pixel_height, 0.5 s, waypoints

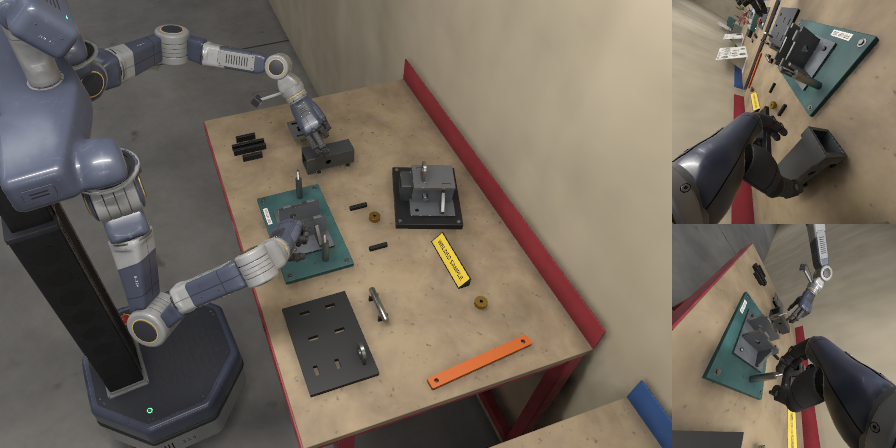R -84 1060 832, 48 84 26, -13 -23 96, 19, tips 15 30 124, 24 64 125, 6 64 125, -10 40 66, -22 39 60. L -52 1102 1250, 38 91 13, -33 0 95, 72, tips 15 -3 124, 24 -90 125, 6 -90 125, -10 -40 66, -21 -39 59. Base. Camera 1197, 0 76 65, 100 0 0

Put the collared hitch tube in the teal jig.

R300248137t500500500i500500500m500500500r500500500l501500499 L318156039500501500501t500500500i500499500m500500500r500500500l500500500 B500500500
